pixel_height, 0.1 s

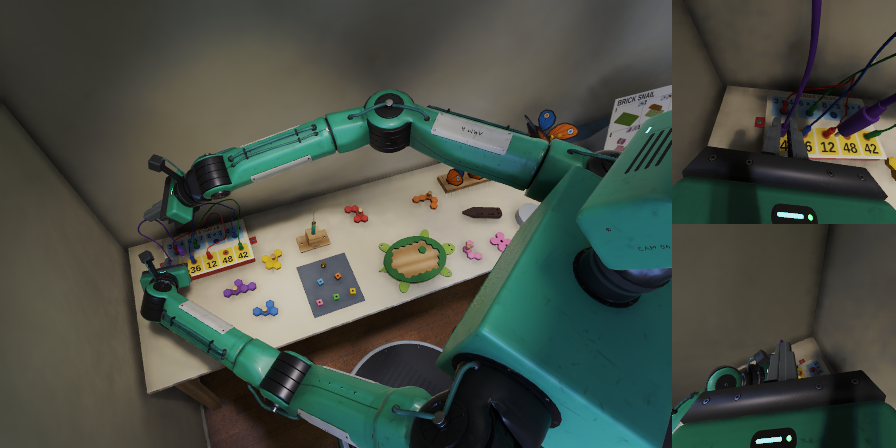R -369 772 489, -79 61 -8, -10 0 99, 0. L -392 1015 491, -20 59 78, 97 -1 26, 10. Base. Camera 1108, 5 85 53, 100 -6 0

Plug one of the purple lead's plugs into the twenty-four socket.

R151216323500500500500 L172263080500500500490 B500500500
